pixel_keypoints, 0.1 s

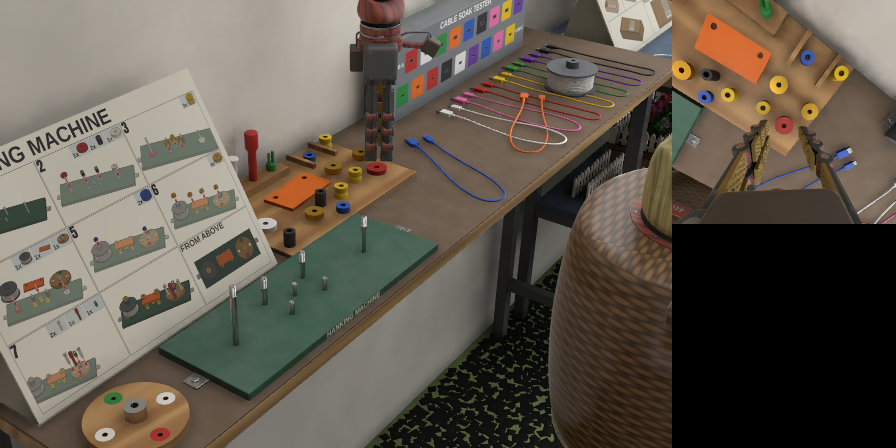R 69 -135 1613, 0 86 51, -1 -51 86, 45. Base. Camera 761, 0 -86 -51

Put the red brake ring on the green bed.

R541292507541407507539380507 B500500500
